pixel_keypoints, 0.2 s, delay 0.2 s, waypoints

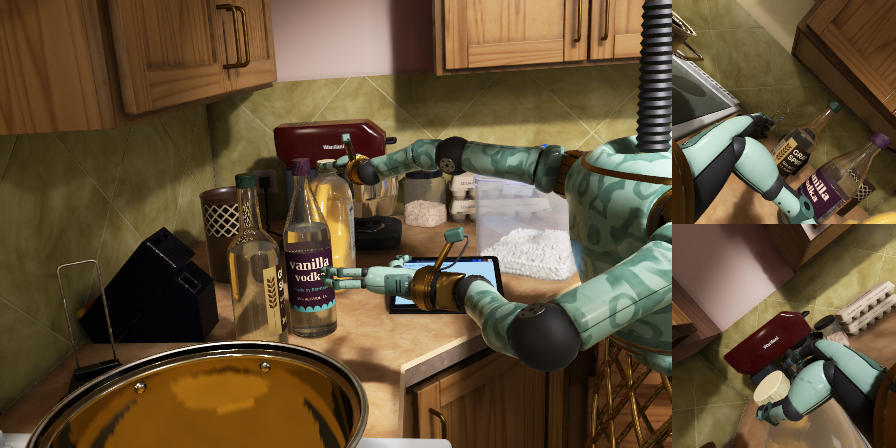R -10 -144 1512, -79 0 62, 60 -24 76, 38, tips 13 5 105, 13 74 105, 5 36 62. L 45 64 1016, -34 -22 91, 94 -15 31, 81, tips 13 31 89, 18 -110 90, 4 -110 91. Camera 1448, -7 -96 -26

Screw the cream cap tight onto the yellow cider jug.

R536404499486412497503405501t500500500m500500500 L558592499555550499497565499t500500500i500500500m500500501
